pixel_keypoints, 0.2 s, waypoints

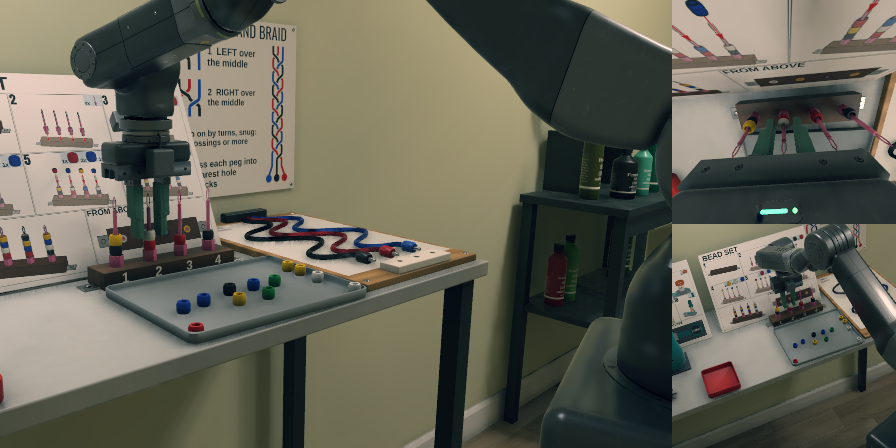R -262 6 922, -3 98 20, 70 -13 70, 25. Camera 272, 3 -98 -20

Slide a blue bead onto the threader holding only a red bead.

R313364495300496495329491495
